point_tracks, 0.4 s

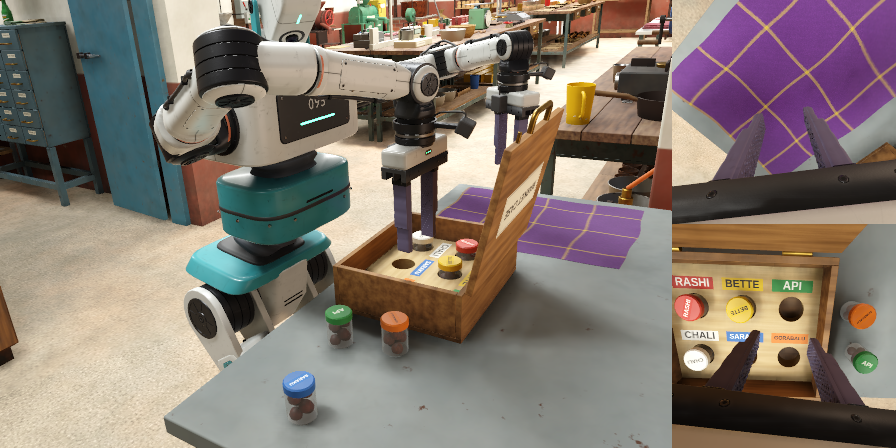R 138 21 971, 7 92 38, -63 34 -70, 64. L 400 -143 1317, 6 92 38, 37 33 -87, 52. Base. Camera 538, -6 -92 -38
0: (414.8, 168.1, 0.925)
1: (428.8, 227.2, 1.000)
2: (402.6, 244.5, 0.941)
10: (510.4, 109.4, 1.271)
11: (517.7, 164.9, 1.285)
12: (498.0, 157.5, 1.348)
base: (0.000, 0.000, 0.000)

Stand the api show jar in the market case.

0: (362.6, 189.5, 0.874)
1: (382.1, 249.5, 0.952)
2: (348.4, 270.7, 0.888)
10: (510.5, 109.3, 1.271)
11: (517.8, 164.8, 1.286)
12: (498.1, 157.4, 1.348)
